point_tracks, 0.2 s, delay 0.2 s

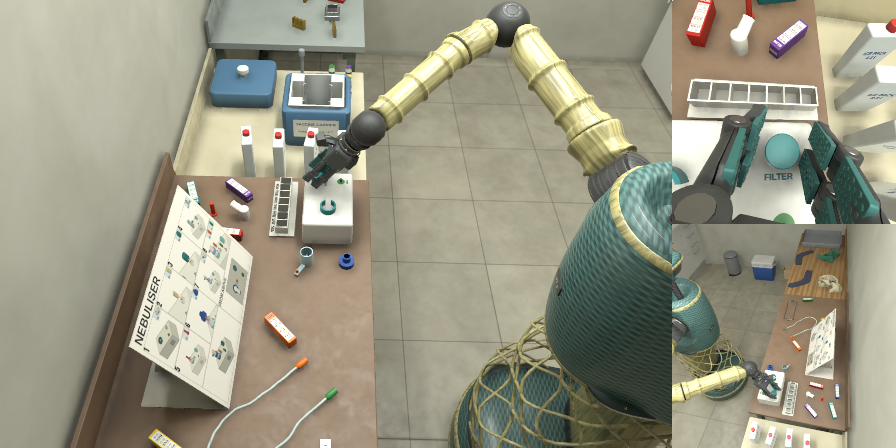R -54 -140 1551, -58 41 70, 27 -71 65, 44. Base. Camera 1192, 2 -66 -75
0: (341.0, 150.0, 1.467)
1: (311.8, 179.7, 1.530)
2: (318.6, 164.4, 1.572)
base: (0.000, 0.000, 0.000)

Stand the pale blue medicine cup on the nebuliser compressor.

0: (341.5, 140.6, 1.447)
1: (312.7, 173.8, 1.505)
2: (317.4, 157.3, 1.549)
